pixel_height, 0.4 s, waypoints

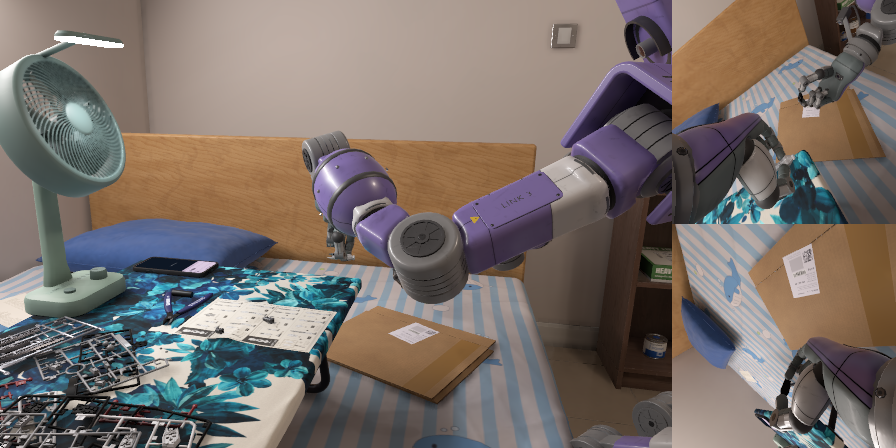R 124 336 1068, -96 -25 15, -22 95 21, 15, tips 17 26 107, 17 67 108, 6 44 68, -10 41 60. L 16 308 960, -3 98 -18, -21 -18 -96, 1, tips 18 -35 107, 19 -57 108, 7 -44 68, -10 -42 60. Camera 563, 0 24 97, 100 -1 0

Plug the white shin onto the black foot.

R393259226500500500496t500503499i500497499m500500500r500501500 L361257241480461519499t500497498i500502498m500501499r500500499
